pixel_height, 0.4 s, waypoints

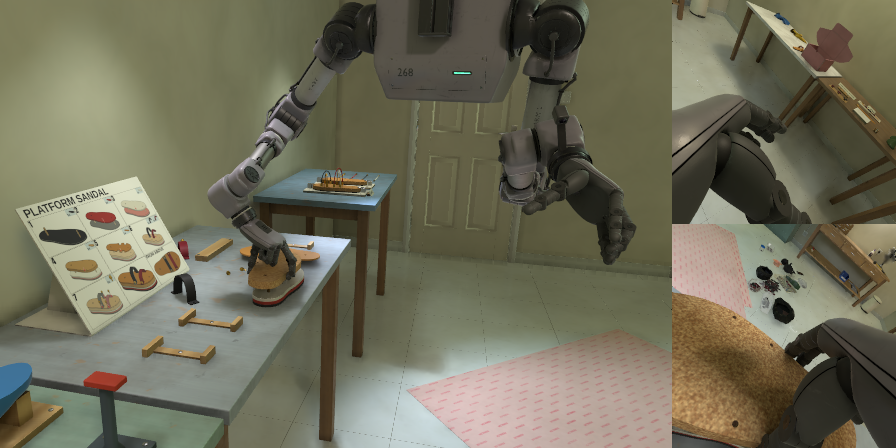R -150 454 1217, 1 100 0, 98 -1 -20, 89, tips 13 -6 125, 25 100 125, 5 96 125, -12 42 56, -28 39 51. L 329 174 686, -65 45 -61, -74 -20 64, 96, tips 15 12 123, 26 -105 124, 5 -106 125, -16 -106 122, -40 -102 103. Base. Camera 526, 1 26 97, 100 -3 0

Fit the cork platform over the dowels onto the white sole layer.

R271270071500501498485t505553497i498470502m500470495r500500501l500500501 L570223352
